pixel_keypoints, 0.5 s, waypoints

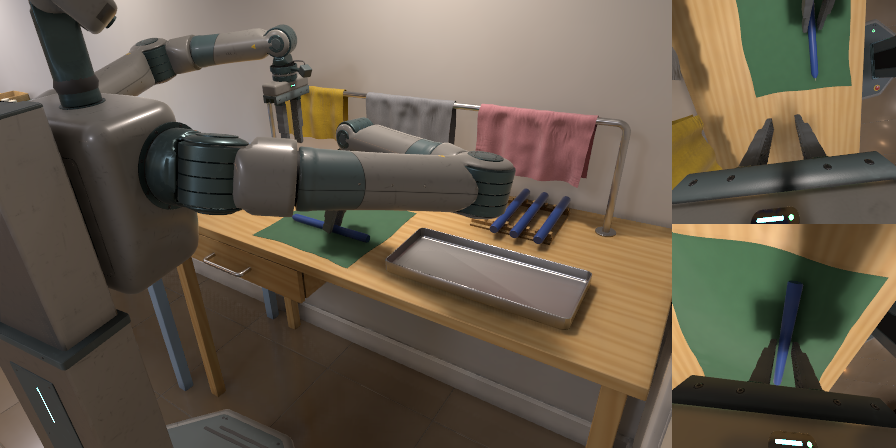R -8 0 1240, -20 74 64, -59 42 -68, 28. L -118 -226 1347, 8 87 48, -60 42 -68, 40. Base. Camera 1419, -8 -87 -48

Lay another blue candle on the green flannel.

R522417478518470481505481484 L451309500
